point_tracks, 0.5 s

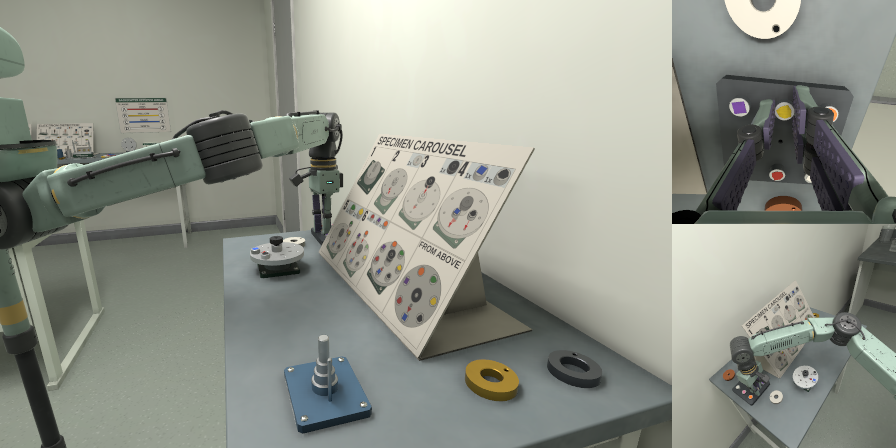R -30 6 965, 1 96 28, -38 -26 89, 16. Base. Camera 308, -1 -96 -28
0: (322.7, 178.7, 0.931)
1: (326.0, 227.2, 0.949)
2: (321.0, 223.5, 0.980)
base: (0.000, 0.000, 0.000)

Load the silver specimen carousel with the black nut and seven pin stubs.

0: (319.9, 155.2, 0.898)
1: (323.0, 205.6, 0.918)
2: (318.8, 203.0, 0.945)
